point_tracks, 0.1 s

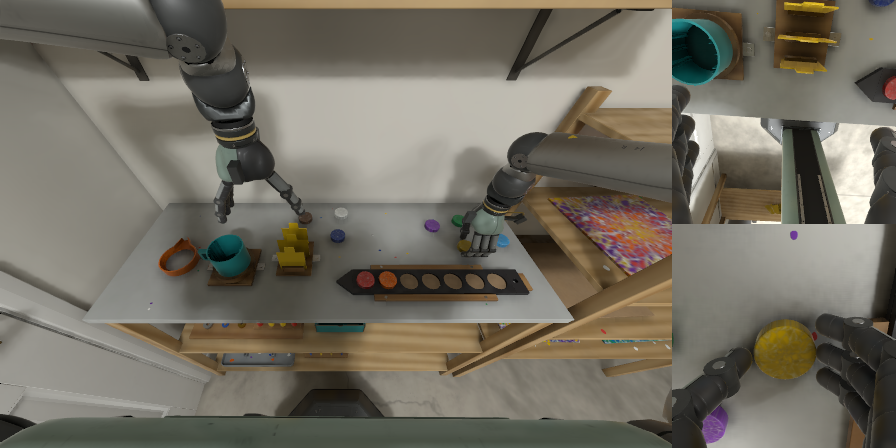R 402 60 681, 0 68 73, 0 73 -68, 47, tips 0 -33 145, 23 31 147, 0 32 147, -23 32 147. L -149 -31 452, 0 68 74, 100 0 0, 126, tips 0 76 145, 23 -74 147, 0 -74 147, -23 -74 147. Base. Camera 568, 0 -68 -74
0: (487.1, 214.8, 0.593)
1: (463.0, 234.2, 0.703)
2: (471.9, 251.8, 0.658)
3: (0.000, -0.033, 0.145)
4: (0.023, 0.031, 0.147)
5: (0.000, 0.032, 0.147)
6: (-0.023, 0.032, 0.147)
10: (243.0, 153.9, 0.363)
11: (297.2, 207.8, 0.452)
12: (224.8, 207.6, 0.452)
13: (0.000, 0.076, 0.145)
14: (0.023, -0.074, 0.147)
15: (0.000, -0.074, 0.147)
16: (-0.023, -0.074, 0.147)
base: (0.000, 0.000, 0.000)

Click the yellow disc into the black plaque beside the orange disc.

0: (486.4, 216.3, 0.596)
1: (462.9, 236.1, 0.705)
2: (470.9, 252.0, 0.663)
3: (0.000, -0.029, 0.145)
4: (0.023, 0.028, 0.147)
5: (0.000, 0.029, 0.146)
6: (-0.023, 0.029, 0.147)
10: (242.9, 154.1, 0.363)
11: (297.2, 208.0, 0.451)
12: (224.8, 207.8, 0.452)
